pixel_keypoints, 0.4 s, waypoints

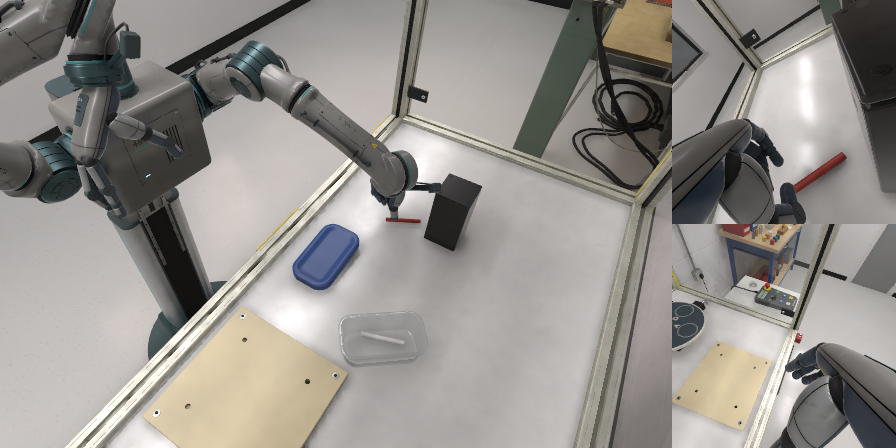R -266 -61 594, 45 57 69, -58 77 -26, 93, tips 15 -10 122, 21 103 119, 4 105 123, -13 105 119, -28 101 98. L 138 -35 1024, 3 72 70, -5 70 -71, 8, tips 18 -29 104, 18 -67 105, 6 -36 86, -8 -32 78, -19 -32 70. Camera 1715, 2 -66 -75

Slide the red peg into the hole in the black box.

R237339500338391500283480500 L558445532552504534551489537t500499500i500500500m500500500r500500500l501500500
